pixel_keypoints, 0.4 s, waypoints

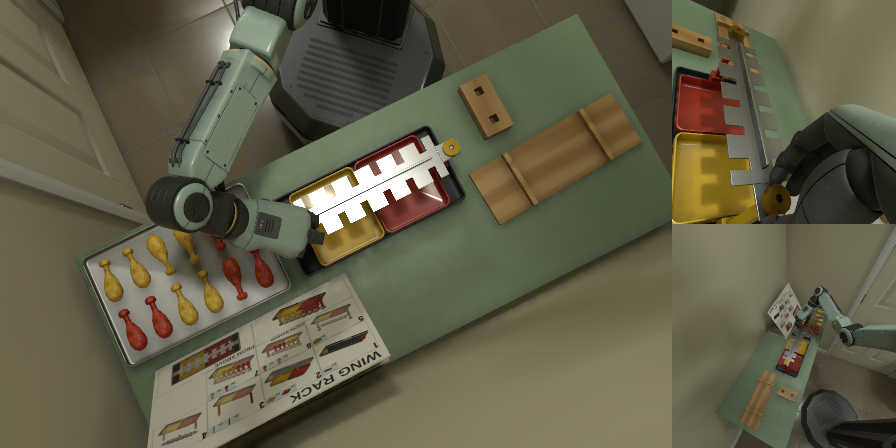R -82 6 1018, 1 12 99, 98 20 -4, 30, tips 19 32 149, 31 80 150, 8 81 150, -14 48 79. Base. Camera 2028, -1 -12 -99

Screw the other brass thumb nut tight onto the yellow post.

R446490500441499500464507501t500506500i500495500m500495500r500500500 B500500500
